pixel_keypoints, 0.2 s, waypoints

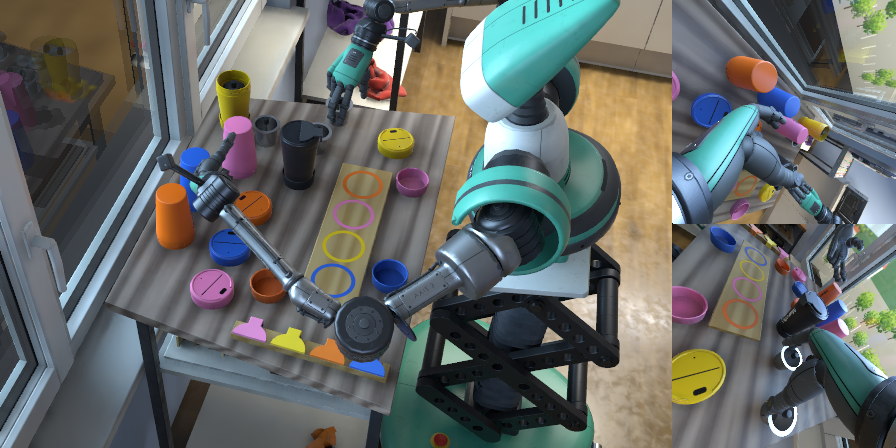R 32 -262 1954, -8 68 73, -55 58 -60, 96, tips 15 -11 123, 24 102 126, 7 105 125, -10 40 66, -22 39 59. L -223 -135 1662, 23 -70 68, 54 -49 -69, 84, tips 15 3 124, 24 -97 125, 6 -97 125, -10 -40 66, -22 -39 60. Base. Camera 1333, 5 -69 -72

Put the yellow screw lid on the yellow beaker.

R542275505545317506528362503t500500501i500502500m500500500r500500500l500500500 L361457500396369499370416501t500500500i500500500m500500500r500500500l500500500
